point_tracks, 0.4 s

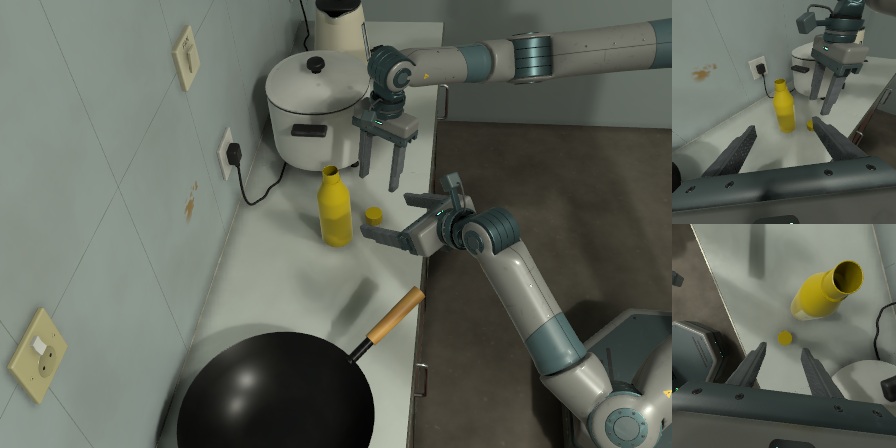R 91 -98 1495, -5 75 66, -80 -42 43, 64. L 100 -16 1318, -55 -12 82, 74 -53 42, 104. Camera 1150, -8 -68 -73
0: (383.2, 129.7, 1.416)
1: (394.5, 185.0, 1.477)
2: (361.8, 169.2, 1.513)
10: (431.0, 222.1, 1.219)
11: (411.4, 197.3, 1.344)
12: (364.5, 231.8, 1.292)

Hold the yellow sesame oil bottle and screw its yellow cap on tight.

0: (367.7, 155.6, 1.434)
1: (386.5, 204.2, 1.504)
2: (354.1, 189.9, 1.541)
10: (417.0, 224.1, 1.258)
11: (399.3, 201.2, 1.384)
12: (353.8, 235.4, 1.332)
